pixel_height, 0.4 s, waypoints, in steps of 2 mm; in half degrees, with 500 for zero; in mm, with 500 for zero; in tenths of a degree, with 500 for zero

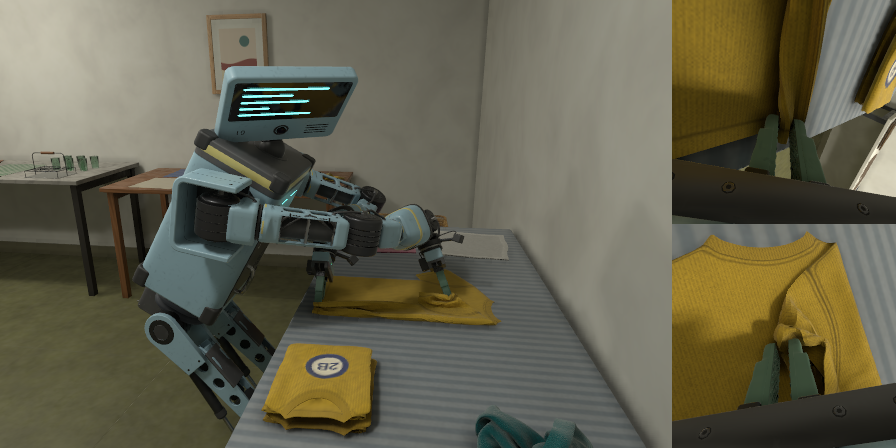R 307 575 1231, 29 82 -50, -23 -45 -87, 11. L -52 578 1199, -11 71 -70, -11 -71 -70, 13. Base. Camera 1388, 0 29 96, 100 1 0

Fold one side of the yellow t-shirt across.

R446291407507499499514 L318298406507500499515
